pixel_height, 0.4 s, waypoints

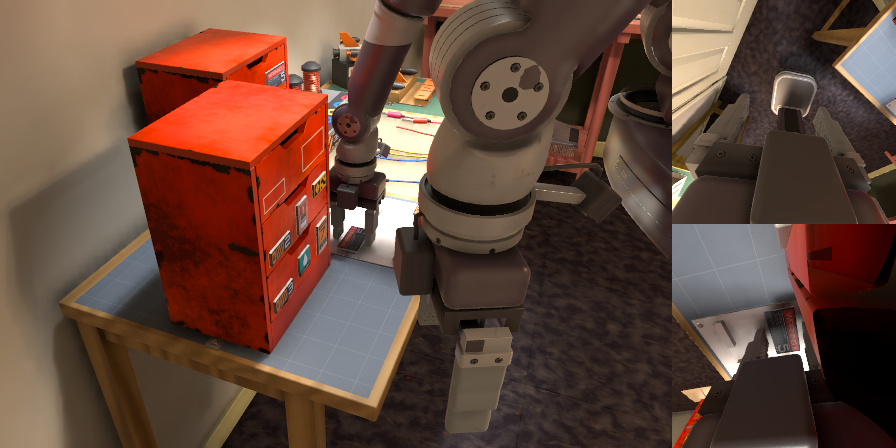R 29 564 803, 0 100 0, -92 0 38, 50. L 85 320 289, 0 100 0, -6 0 100, 94. Base. Camera 591, 0 56 83, 100 1 0

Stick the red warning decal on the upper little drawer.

R353232029500499500479 L449358271 B500500500
